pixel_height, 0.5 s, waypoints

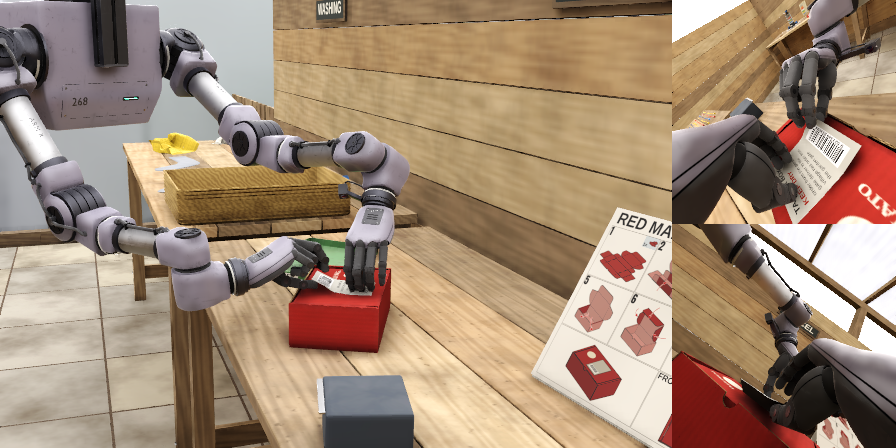R -34 412 1361, 80 50 33, 46 -86 20, 20, tips 14 29 124, 22 64 125, 5 64 125, -11 40 66, -27 38 59. L 46 427 1369, -1 100 -2, 32 3 95, 25, tips 12 -27 124, 22 -68 125, 5 -68 125, -13 -68 122, -33 -69 109. Base. Camera 523, 0 23 97, 100 -1 0

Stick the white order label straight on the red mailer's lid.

R313274111489500529499t501500500i500500500m500500500r500500500l500500500 L357285086499500501503t502503501i500500500m500500501r500500500l500501500 B500500500
